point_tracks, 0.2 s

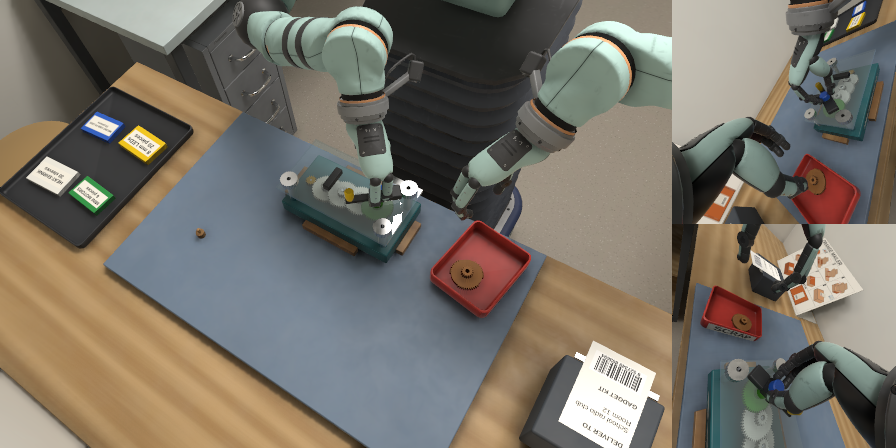R 59 -52 736, 5 45 89, 13 88 -45, 13, tips 14 26 105, 18 52 105, 4 51 105. L 187 -34 657, 9 49 87, 88 -45 16, 40, tips 13 -13 105, 18 -65 105, 3 -65 105. Base. Camera 1558, -10 -49 -86
0: (378.7, 136.8, 0.629)
1: (374.4, 177.2, 0.744)
2: (378.1, 196.8, 0.729)
3: (0.014, 0.026, 0.105)
4: (0.018, 0.052, 0.105)
5: (0.004, 0.051, 0.105)
10: (497.2, 136.5, 0.553)
11: (499.6, 185.8, 0.662)
12: (460.7, 206.7, 0.652)
13: (0.013, -0.013, 0.105)
14: (0.018, -0.065, 0.105)
15: (0.003, -0.065, 0.105)
base: (0.000, 0.000, 0.000)

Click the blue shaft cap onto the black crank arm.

0: (378.7, 136.8, 0.630)
1: (374.2, 176.3, 0.745)
2: (378.3, 197.7, 0.728)
3: (0.014, 0.024, 0.105)
4: (0.018, 0.053, 0.105)
5: (0.004, 0.054, 0.105)
10: (497.1, 136.5, 0.553)
11: (499.7, 185.7, 0.662)
12: (460.6, 206.7, 0.652)
14: (0.018, -0.066, 0.105)
